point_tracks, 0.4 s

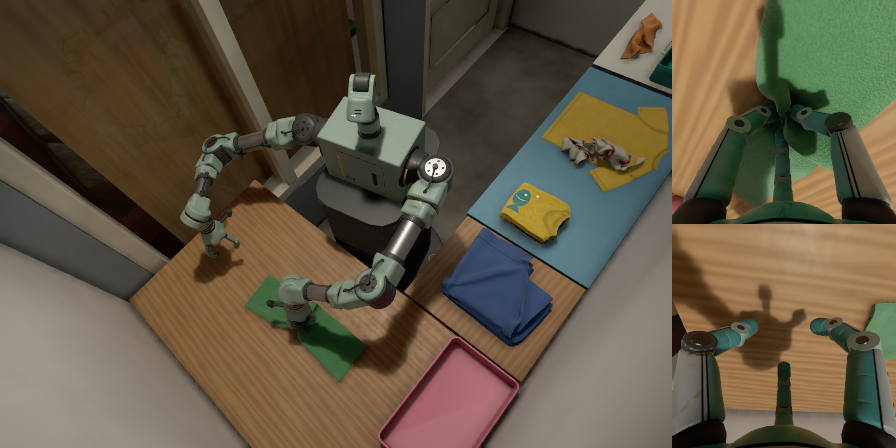R -413 78 1529, 17 45 88, 37 79 -48, 68, tips 0 -42 147, 36 21 147, -36 21 147. L -125 341 1444, 3 60 80, -38 -74 56, 18, tips 0 16 147, 9 -7 148, -20 -14 147. Base. Camera 2204, -16 -45 -88
0: (210.3, 229.9, 1.424)
1: (221.4, 234.5, 1.550)
2: (227.1, 253.8, 1.508)
3: (0.000, -0.042, 0.147)
4: (0.036, 0.021, 0.147)
5: (-0.036, 0.021, 0.147)
10: (295.6, 305.0, 1.347)
11: (297.6, 315.1, 1.455)
12: (301.2, 324.6, 1.433)
13: (0.000, 0.016, 0.147)
14: (0.009, -0.007, 0.148)
15: (-0.020, -0.014, 0.147)
base: (0.000, 0.000, 0.000)

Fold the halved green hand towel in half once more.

0: (210.2, 230.1, 1.425)
1: (221.4, 234.7, 1.551)
2: (227.0, 253.9, 1.509)
10: (296.2, 305.1, 1.352)
11: (298.1, 314.7, 1.460)
12: (301.9, 324.9, 1.437)
13: (0.000, -0.014, 0.129)
14: (-0.025, 0.015, 0.117)
15: (0.011, 0.007, 0.125)
